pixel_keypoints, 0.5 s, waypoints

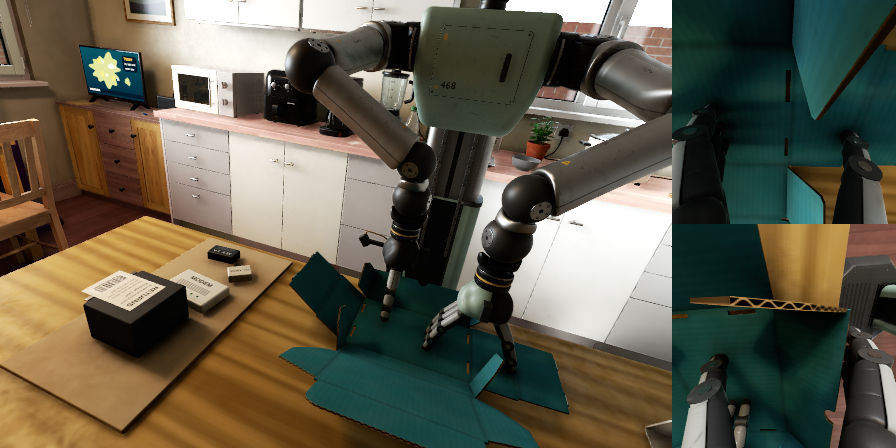R 127 162 787, -11 92 38, 33 -33 89, 126, tips 0 -76 145, 23 74 147, 0 74 147, -23 74 147. L 252 241 662, -13 92 36, 91 26 -32, 126, tips 0 76 145, 23 -76 146, 0 -74 147, -23 -74 147. Base. Camera 1313, 9 -90 -43

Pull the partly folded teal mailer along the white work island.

R561541445545644459558584460t500500500i500500500m500500500r500500500 L647612513667712513594671512t500484505i500524506m500501501r500500500
